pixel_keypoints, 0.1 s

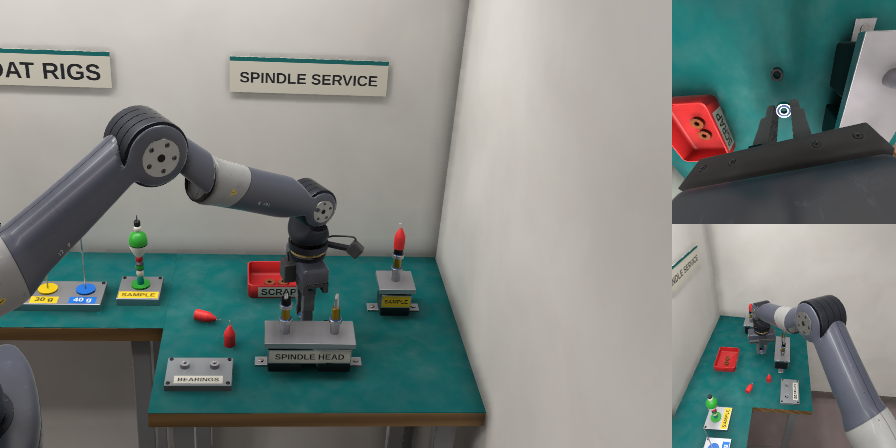R -58 160 1551, -7 88 47, 32 47 -82, 20. Base. Camera 921, 6 -88 -48

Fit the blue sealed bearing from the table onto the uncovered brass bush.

R473512485467595481471604491 B500500500
